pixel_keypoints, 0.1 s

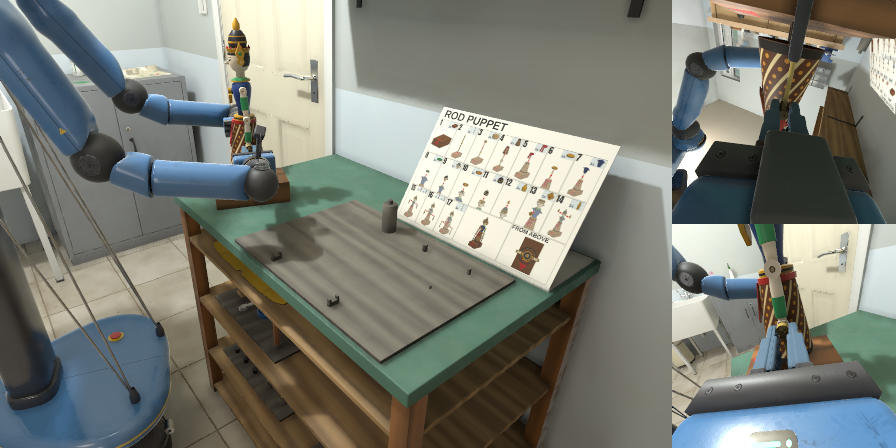R -219 -182 1153, -27 -44 86, 96 -13 24, 15. L -262 -253 1288, 28 43 -86, 96 -14 24, 15. Base. Camera 520, 0 -89 -45

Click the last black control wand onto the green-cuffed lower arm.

R419415501404393499422391502 L403350500416365501399367499 B500500500
